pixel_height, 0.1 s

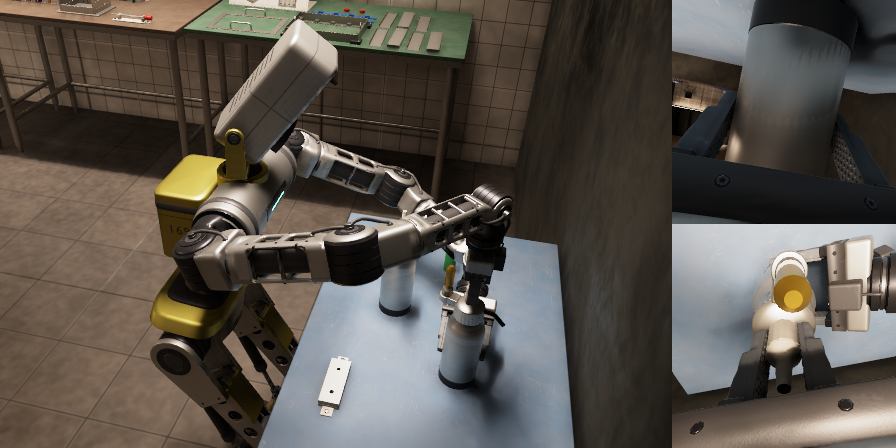R 291 811 936, 0 100 0, 24 0 97, 25. L 291 969 938, -25 42 -87, 96 0 -28, 76. Base. Camera 1050, 2 57 82, 100 -3 0

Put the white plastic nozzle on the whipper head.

R472293238500557500490 L460349081500500500490 B500500500
